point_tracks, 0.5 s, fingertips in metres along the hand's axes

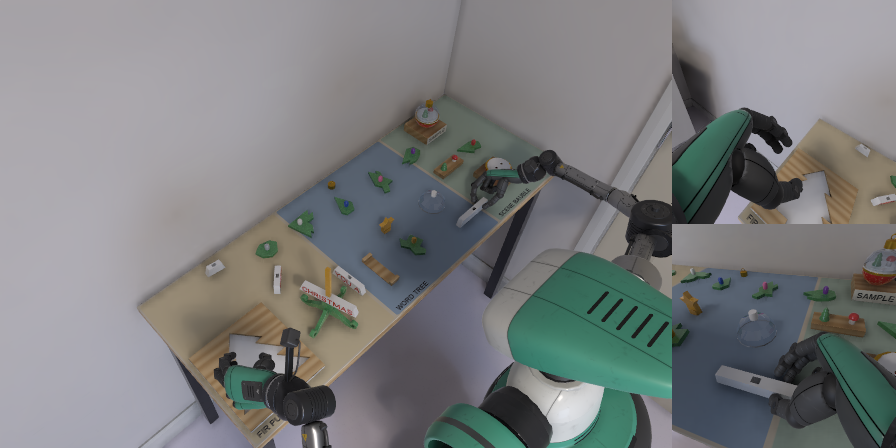R 424 -65 1606, -45 82 35, -69 -56 45, 21, tips 15 30 123, 23 66 124, 6 65 124, -10 40 65, -22 39 59. L -164 252 1019, -10 -11 99, 99 -10 9, 40, tips 15 -19 124, 24 -74 125, 7 -74 125, -10 -40 66, -21 -39 60. Base. Camera 1235, 0 -63 -78
0: (502.4, 165.6, 1.564)
1: (485.4, 204.8, 1.597)
2: (474.1, 197.1, 1.615)
3 thumb: (0.015, 0.030, 0.123)
4 index: (0.023, 0.066, 0.124)
5 middle: (0.006, 0.065, 0.124)
6 ring: (-0.010, 0.040, 0.065)
7 little: (-0.022, 0.039, 0.059)
10: (242.2, 384.0, 0.900)
11: (262.9, 356.5, 1.022)
12: (230.4, 360.5, 1.016)
13 thumb: (0.015, -0.019, 0.124)
14 index: (0.024, -0.074, 0.125)
15 middle: (0.007, -0.074, 0.125)
16 ring: (-0.010, -0.040, 0.066)
17 little: (-0.021, -0.039, 0.060)
base: (0.000, 0.000, 0.000)

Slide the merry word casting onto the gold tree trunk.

0: (500.8, 168.0, 1.568)
1: (484.5, 207.3, 1.599)
2: (472.1, 198.9, 1.619)
3 thumb: (0.015, 0.027, 0.124)
4 index: (0.024, 0.066, 0.125)
5 middle: (0.006, 0.067, 0.126)
7 little: (-0.021, 0.039, 0.059)
10: (242.2, 384.2, 0.900)
11: (262.8, 356.6, 1.021)
12: (230.5, 360.6, 1.016)
13 thumb: (0.015, -0.019, 0.125)
14 index: (0.024, -0.075, 0.125)
